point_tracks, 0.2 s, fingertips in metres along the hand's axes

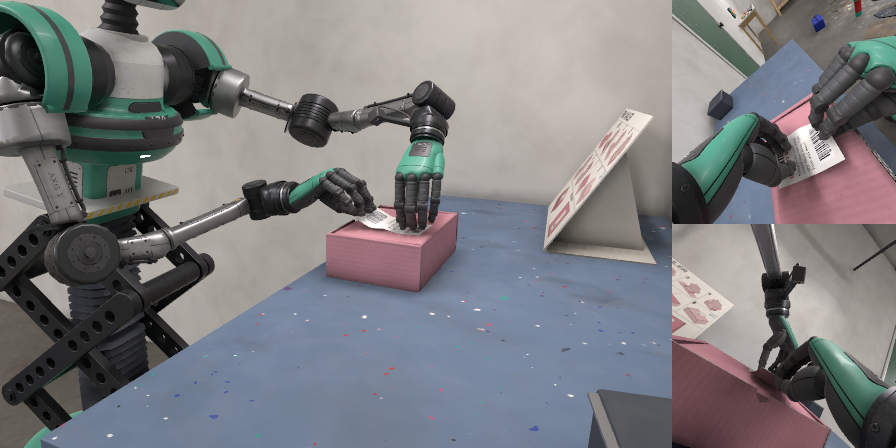R 54 -25 932, 78 56 -27, 42 -80 -43, 0, tips 16 41 125, 20 54 125, 5 55 125, -12 49 120, -28 52 110. L 124 -7 900, 0 97 24, 35 -23 91, 16, tips 15 -31 124, 21 -62 125, 4 -62 125, -13 -63 121, -27 -64 109. Base. Camera 1089, 1 -97 -25
0: (312.8, 172.9, 0.964)
1: (362.8, 213.5, 0.936)
2: (367.8, 204.4, 0.927)
3 thumb: (0.016, 0.041, 0.125)
4 index: (0.020, 0.054, 0.125)
5 middle: (0.005, 0.055, 0.125)
6 ring: (-0.012, 0.049, 0.120)
7 little: (-0.028, 0.052, 0.110)
10: (410.1, 148.6, 0.871)
11: (410.1, 216.7, 0.917)
12: (405.3, 221.5, 0.884)
13 thumb: (0.015, -0.031, 0.124)
14 index: (0.021, -0.062, 0.125)
15 middle: (0.004, -0.062, 0.125)
16 ring: (-0.013, -0.063, 0.121)
17 little: (-0.027, -0.064, 0.109)
base: (0.000, 0.000, 0.000)

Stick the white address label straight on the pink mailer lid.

0: (313.3, 173.0, 0.964)
1: (362.8, 214.5, 0.937)
2: (368.7, 203.7, 0.926)
3 thumb: (0.016, 0.038, 0.125)
4 index: (0.020, 0.057, 0.125)
5 middle: (0.005, 0.057, 0.125)
6 ring: (-0.012, 0.053, 0.120)
7 little: (-0.028, 0.056, 0.110)
10: (410.4, 153.0, 0.873)
11: (410.1, 220.7, 0.919)
12: (405.4, 225.6, 0.887)
13 thumb: (0.015, -0.033, 0.124)
15 middle: (0.004, -0.063, 0.125)
17 little: (-0.028, -0.065, 0.109)
base: (0.000, 0.000, 0.001)
